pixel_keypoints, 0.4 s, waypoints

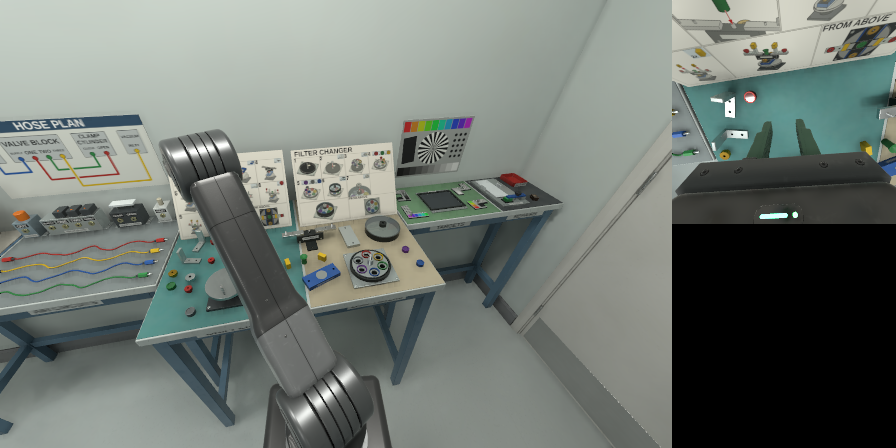R -384 -11 875, 0 79 62, 99 -10 11, 33. Base. Camera 648, 0 -79 -62

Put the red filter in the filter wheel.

R361458540365502536380499538 B500500500
